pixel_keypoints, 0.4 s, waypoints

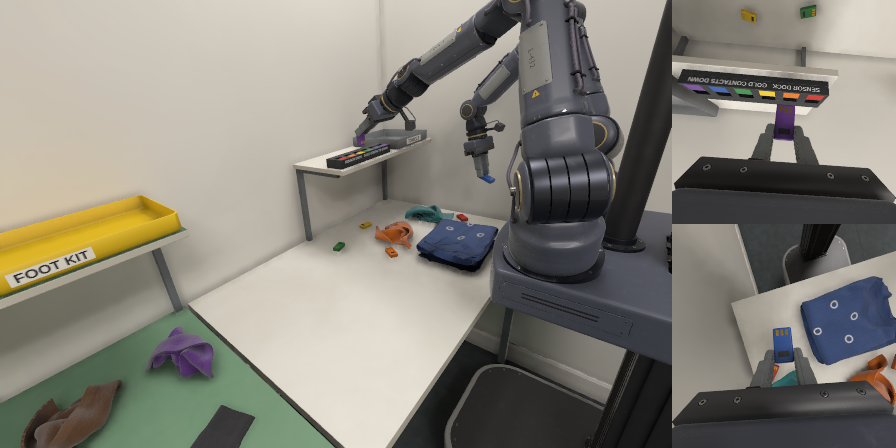R 531 -186 1108, 24 95 19, -81 31 -50, 27. L 84 -295 969, -53 36 77, -68 36 -64, 27. Base. Camera 563, -9 -91 -41

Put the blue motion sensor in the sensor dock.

R640372500646421494643423506 L551320513524357520528356503
